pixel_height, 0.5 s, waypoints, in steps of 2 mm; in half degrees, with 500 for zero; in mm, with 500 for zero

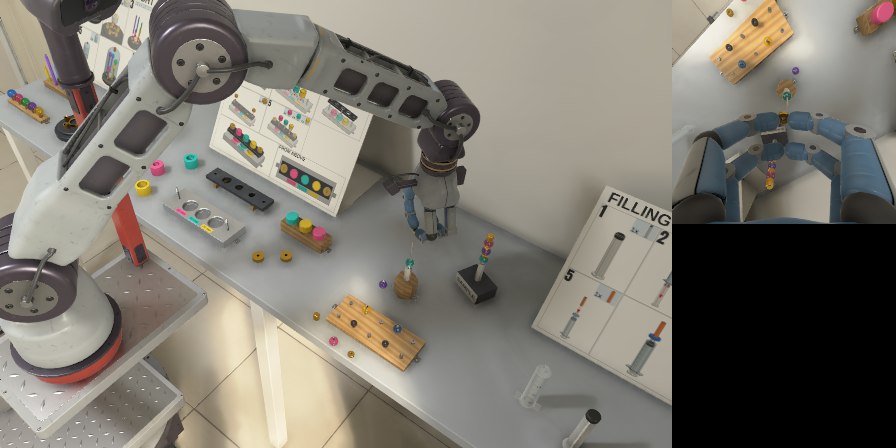R 178 719 710, 0 100 0, -30 0 96, 7, tips 18 -11 131, 18 12 131, -18 8 130, -18 -8 130. Camera 1697, 1 71 71, 100 -2 0

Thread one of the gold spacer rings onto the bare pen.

R424229487501502500498t500501499i500497498m500500500r500500500
